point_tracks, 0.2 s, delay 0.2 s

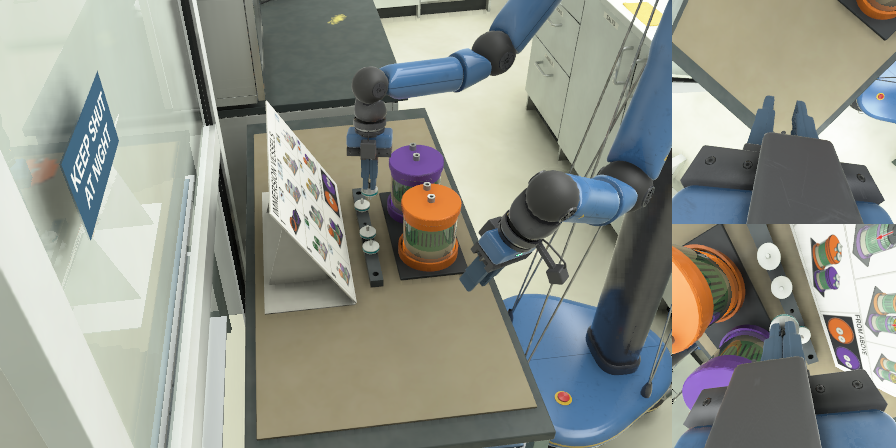R 74 -93 1467, 2 86 51, -99 -5 12, 5. L 238 93 1128, -35 60 72, 80 -21 56, 25. Base. Camera 1026, -5 -77 -64
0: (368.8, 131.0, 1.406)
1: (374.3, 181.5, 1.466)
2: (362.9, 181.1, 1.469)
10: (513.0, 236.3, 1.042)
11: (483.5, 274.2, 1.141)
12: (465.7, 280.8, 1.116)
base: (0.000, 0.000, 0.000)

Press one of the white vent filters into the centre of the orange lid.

0: (394.5, 109.9, 1.327)
1: (398.7, 163.9, 1.388)
2: (389.1, 164.0, 1.389)
10: (513.2, 236.4, 1.042)
11: (483.6, 274.4, 1.141)
12: (465.8, 281.0, 1.115)
